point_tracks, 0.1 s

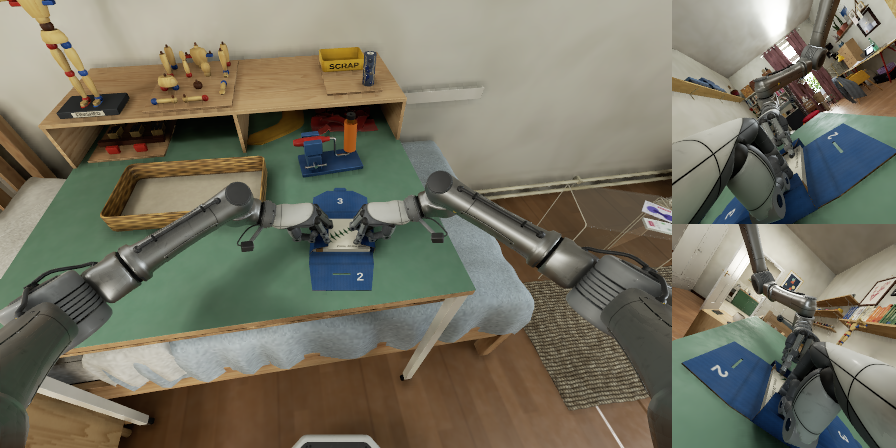R 60 42 784, -45 59 67, -89 -30 -34, 0, tips 23 48 87, 18 55 135, 6 48 80, -11 44 71. L -29 40 777, 53 52 67, -84 41 35, 0, tips 22 -48 87, 18 -53 135, 6 -47 80, -11 -43 72. Base. Head 0 49. Camera 642, 0 -66 -75
0: (384.1, 211.0, 0.704)
1: (361.5, 240.4, 0.788)
2: (354.8, 238.3, 0.781)
3: (0.023, 0.048, 0.087)
4: (0.018, 0.055, 0.135)
5: (0.006, 0.048, 0.080)
6: (-0.011, 0.044, 0.071)
10: (295.1, 213.1, 0.696)
11: (320.7, 240.0, 0.780)
12: (327.1, 237.0, 0.773)
13: (0.022, -0.048, 0.087)
14: (0.018, -0.053, 0.135)
15: (0.006, -0.047, 0.080)
16: (-0.011, -0.043, 0.072)
base: (0.000, 0.000, 0.000)
head: (0.000, 0.852)

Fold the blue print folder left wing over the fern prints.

0: (384.1, 214.3, 0.712)
1: (362.3, 243.3, 0.797)
2: (355.7, 241.2, 0.790)
3: (0.023, 0.048, 0.088)
4: (0.018, 0.048, 0.132)
5: (0.006, 0.047, 0.080)
6: (-0.011, 0.044, 0.072)
10: (295.8, 213.9, 0.700)
11: (320.3, 240.8, 0.784)
12: (326.8, 237.9, 0.778)
13: (0.023, -0.048, 0.087)
14: (0.017, -0.054, 0.136)
